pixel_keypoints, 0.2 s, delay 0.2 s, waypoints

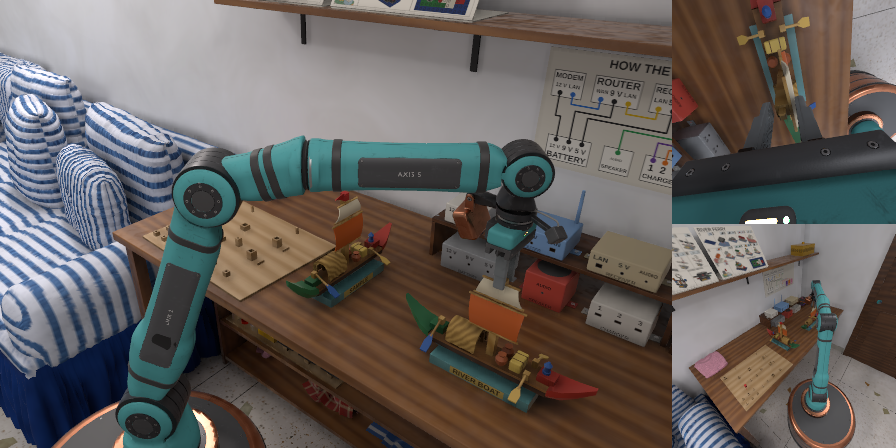R 318 103 1024, -1 88 47, -65 35 -67, 28. Base. Camera 1609, -1 -88 -48

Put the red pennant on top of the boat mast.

R676474488 B500500500
